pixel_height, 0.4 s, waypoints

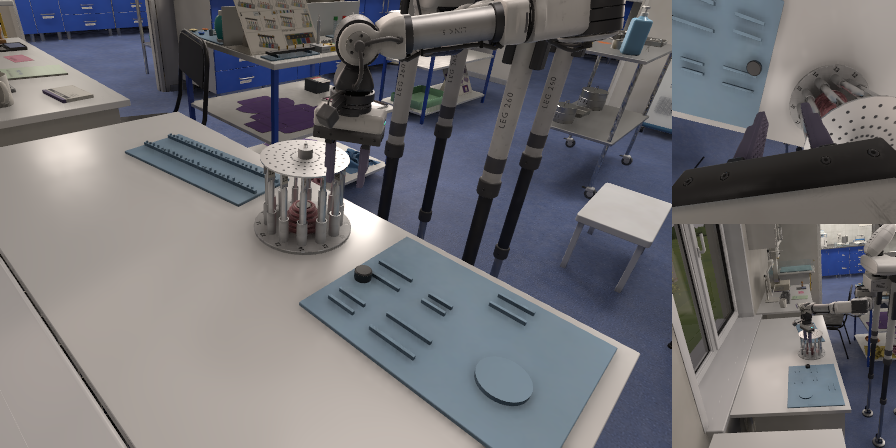R 41 347 708, 0 100 0, -97 0 24, 43. Base. Camera 529, 4 53 85, 100 -7 0

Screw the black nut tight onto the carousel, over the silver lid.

R361233102499448501500 B500500500
